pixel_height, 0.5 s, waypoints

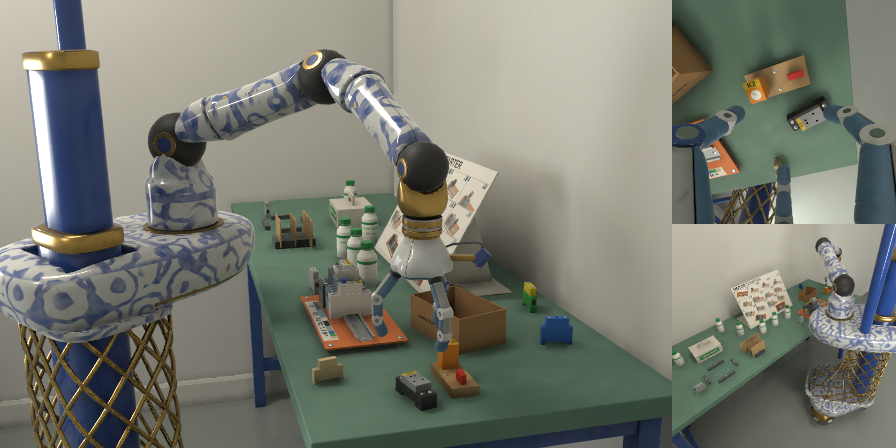R 120 420 1033, -1 100 1, -59 0 -81, 99, tips 0 -57 147, 50 29 147, -50 29 147. Base. Camera 516, -1 24 97, 100 2 0

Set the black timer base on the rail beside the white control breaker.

R430351071499556500501t500500500i500500500m500500500
